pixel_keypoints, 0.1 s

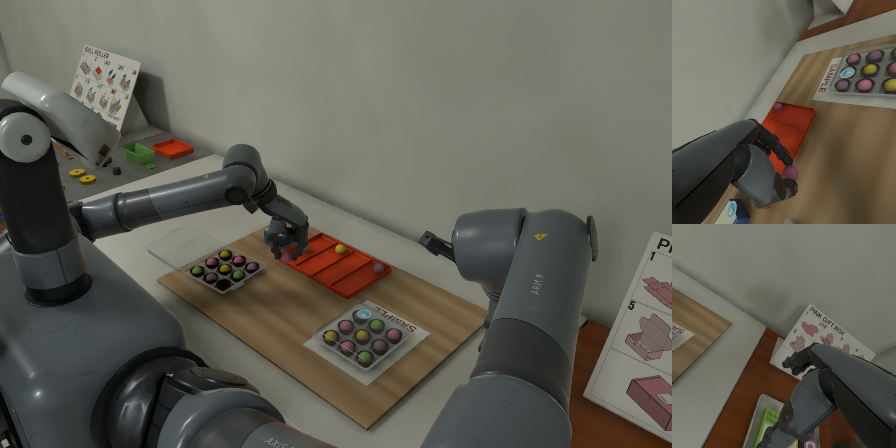R 234 155 756, -1 87 49, 81 -28 52, 96, tips 17 -13 122, 29 106 123, 6 107 125, -18 107 121. L -106 61 1248, -13 87 47, -95 3 -32, 7, tips 16 -29 124, 25 -63 125, 6 -44 71, -13 -40 64. Camera 750, -1 -87 -49

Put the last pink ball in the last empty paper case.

R693560500647702500705651500 L429470493422545495431544493t501497500i500503499m500500500r500500500
